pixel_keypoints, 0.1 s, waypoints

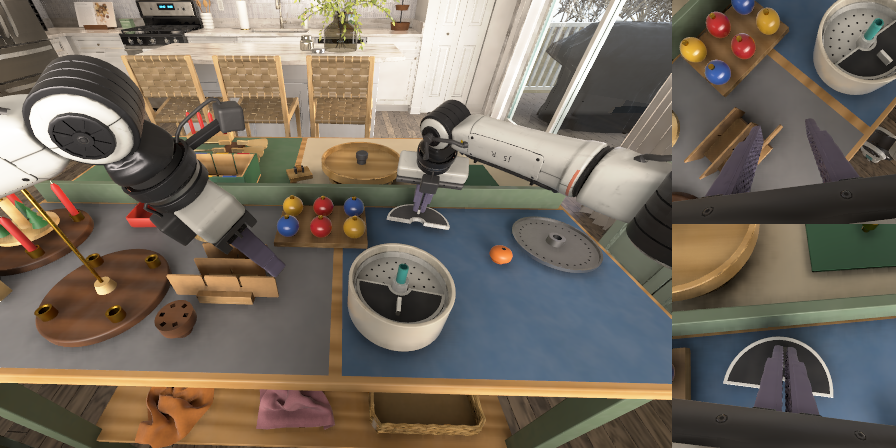R 205 -45 681, 11 44 89, 97 17 -20, 5. L -113 47 420, 27 51 82, 75 43 -51, 56. Base. Head 0 40. Camera 444, 0 -77 -64

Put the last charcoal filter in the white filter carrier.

R595397344580452369588453370 L374483498441564500410528499 B500500500 E499500
